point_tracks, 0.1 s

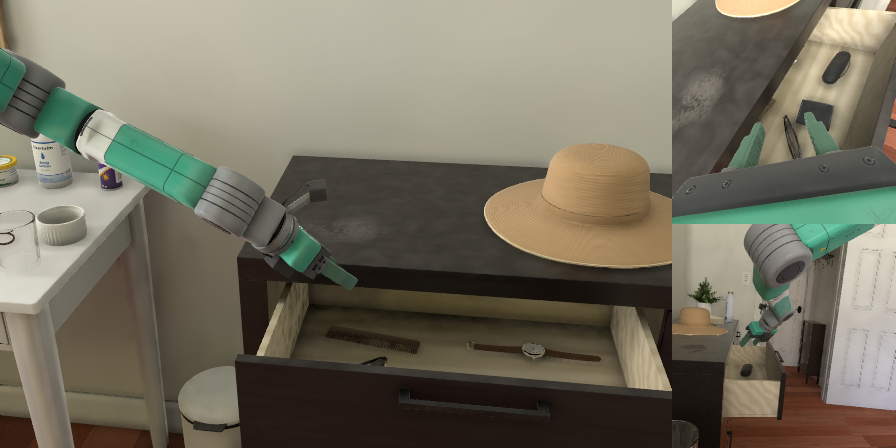R 2 71 1181, 64 45 62, 48 39 -78, 56. Base. Camera 1448, -1 -90 -44
0: (281.9, 235.2, 1.106)
1: (324.3, 259.6, 1.210)
2: (348.6, 281.6, 1.151)
base: (0.000, 0.000, 0.000)

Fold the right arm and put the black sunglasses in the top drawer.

done
